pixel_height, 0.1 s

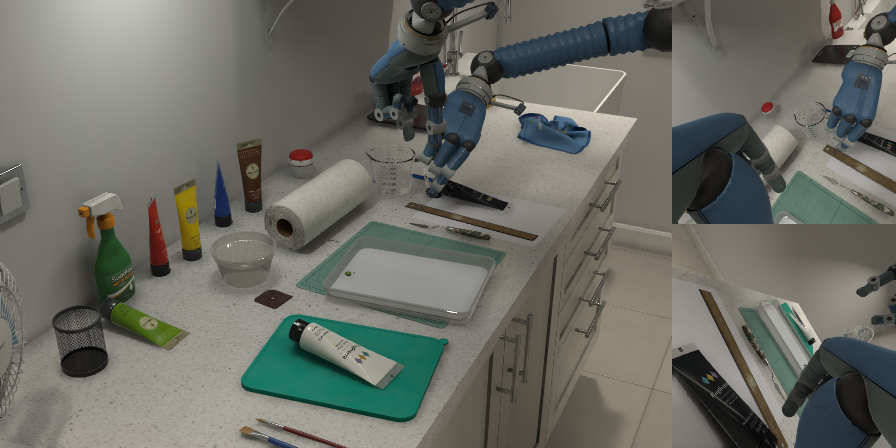R 217 891 1940, -45 89 -10, -20 -21 -96, 36, tips 26 32 198, 26 119 200, 11 70 119, -18 65 106. L 151 655 1670, 15 98 -9, 51 -15 -85, 38, tips 26 -31 198, 27 -119 200, 11 -70 120, -19 -65 107. Camera 938, -1 45 89, 100 2 0

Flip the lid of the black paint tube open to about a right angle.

R437181053500500500501t500499500i500499500m500500500r500500500 L419132282500500500499t500500500i500500500m499500500r500500499
